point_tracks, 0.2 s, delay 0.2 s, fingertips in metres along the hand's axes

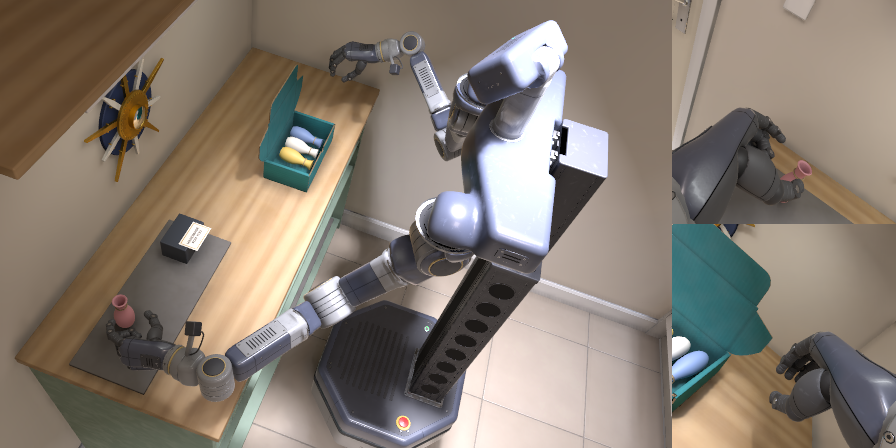R 10 -450 1699, -55 47 69, -83 -42 -37, 24, tips 15 27 124, 21 66 125, 4 66 126, -12 67 122, -28 69 109. L -422 198 1155, -47 -48 74, 88 -17 45, 36, tips 15 -12 124, 15 -82 125, 6 -43 74, -10 -41 66, -21 -39 59. Base. Camera 1234, 14 -60 -78
0: (361.3, 46.6, 1.616)
1: (344.4, 77.8, 1.707)
2: (332.4, 70.3, 1.691)
3 thumb: (0.015, 0.027, 0.124)
4 index: (0.021, 0.066, 0.125)
5 middle: (0.004, 0.066, 0.126)
6 ring: (-0.012, 0.067, 0.122)
7 little: (-0.028, 0.069, 0.109)
10: (142.3, 357.6, 1.066)
11: (143.6, 315.8, 1.167)
12: (115.3, 322.5, 1.142)
13 thumb: (0.015, -0.012, 0.124)
14 index: (0.015, -0.082, 0.125)
15 middle: (0.006, -0.043, 0.074)
16 ring: (-0.010, -0.041, 0.066)
17 little: (-0.021, -0.039, 0.059)
base: (0.000, 0.000, 0.000)

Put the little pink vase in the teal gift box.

10: (146.8, 359.2, 1.096)
11: (142.2, 315.9, 1.190)
12: (115.6, 326.8, 1.166)
13 thumb: (0.015, -0.011, 0.124)
14 index: (0.015, -0.082, 0.126)
15 middle: (0.007, -0.043, 0.074)
17 little: (-0.022, -0.039, 0.058)
